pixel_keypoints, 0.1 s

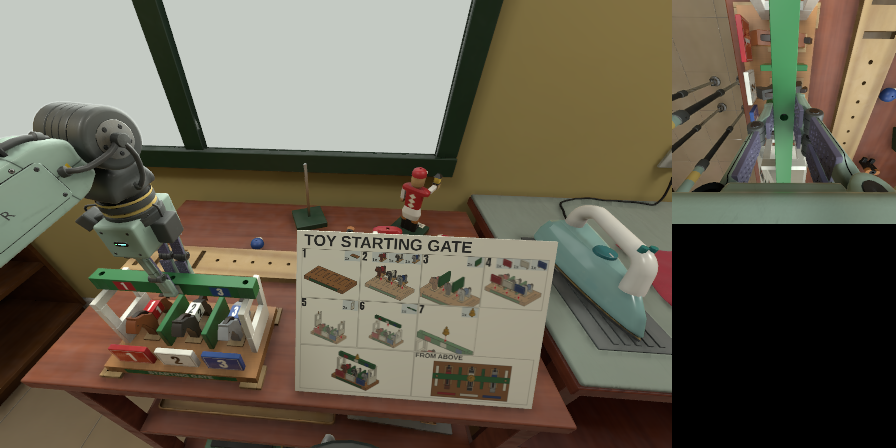R -273 94 456, 0 78 62, 7 -62 78, 22. Base. Camera 529, 0 -78 -62

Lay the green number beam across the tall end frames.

R308503508336592526343577488 B500500500
